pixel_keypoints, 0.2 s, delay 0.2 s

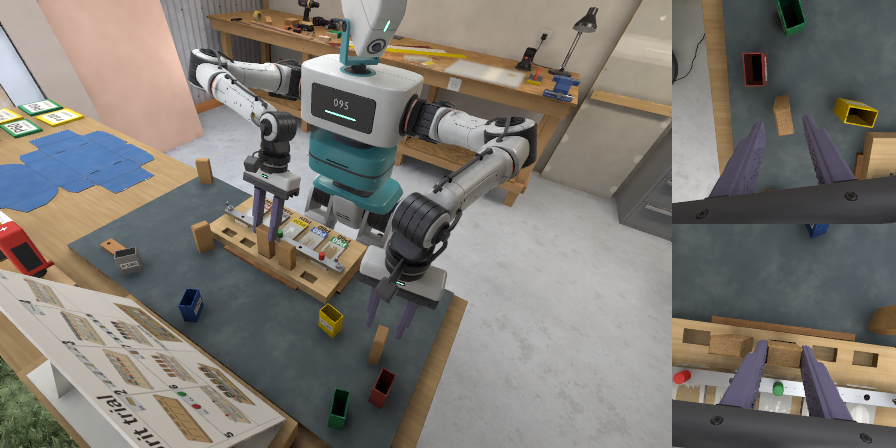R -176 18 793, -21 86 46, -84 -40 37, 39. L 93 190 604, -9 75 65, -92 -31 24, 46. Base. Camera 1512, 8 -75 -65

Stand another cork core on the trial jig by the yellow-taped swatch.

R434449509437521511422508506 L561588500 B500500500
